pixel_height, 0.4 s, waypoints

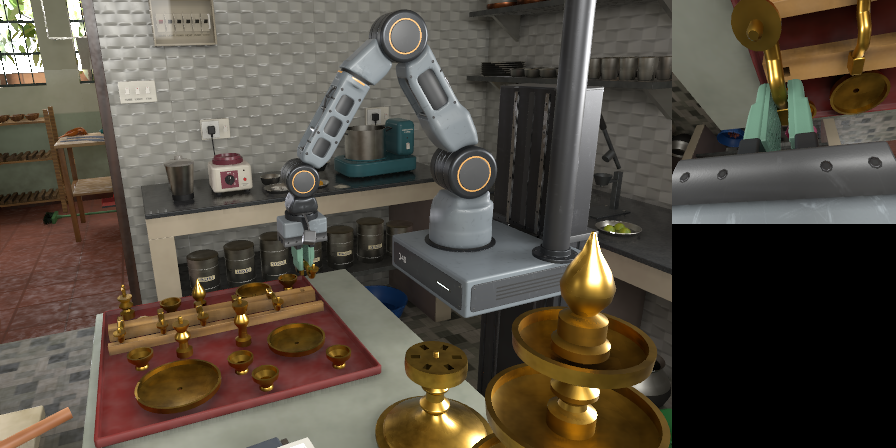R -86 422 1055, -2 100 4, -92 0 -39, 11. Base. Camera 528, -1 31 95, 100 3 0

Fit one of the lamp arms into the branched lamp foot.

R319244171500454499489
